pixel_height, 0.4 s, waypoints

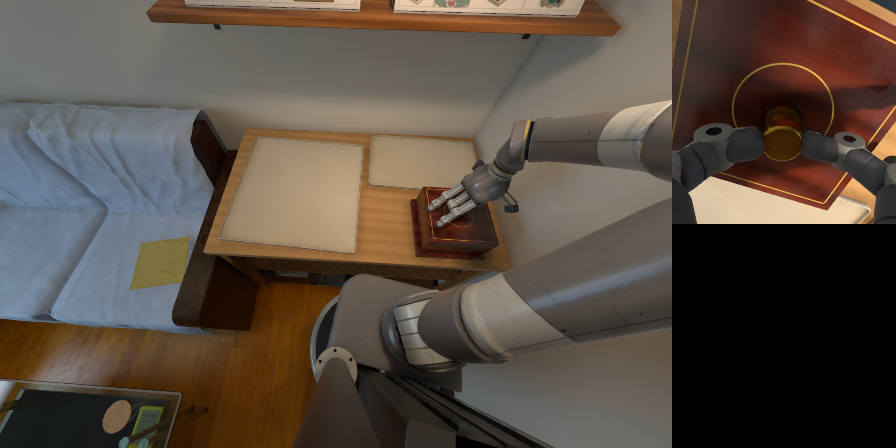R 415 625 376, 0 100 0, -96 0 -27, 24, tips 0 -26 157, 30 103 173, 0 21 159, -30 103 173. Base. Camera 788, 0 89 45, 100 0 0

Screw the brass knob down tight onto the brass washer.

R463207164500509500486t500512494i500494502m500481490r500494502 B500500500
